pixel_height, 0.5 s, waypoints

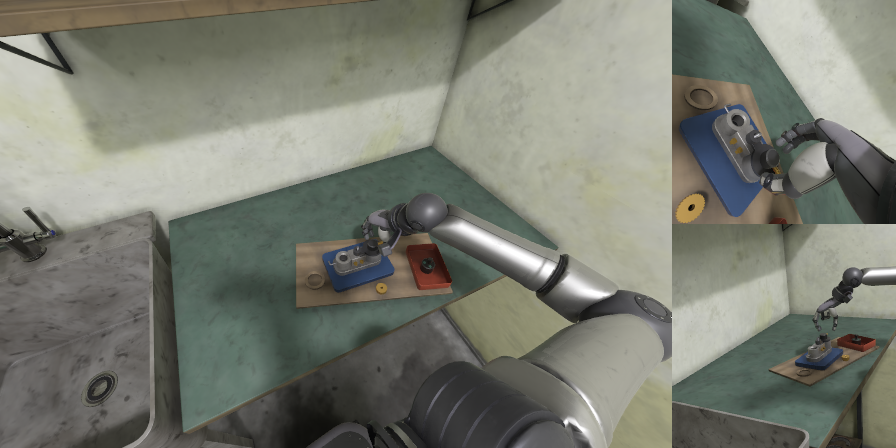R 96 523 412, 0 100 -1, -54 1 84, 39, tips 13 14 104, 21 65 105, 5 66 105, -8 35 51. Base. Head -30 48. Camera 646, 0 74 67, 100 0 0

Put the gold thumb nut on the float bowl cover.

R384272093502392500501t500499500i500501500m501501500r500499505 B500501500 E501500
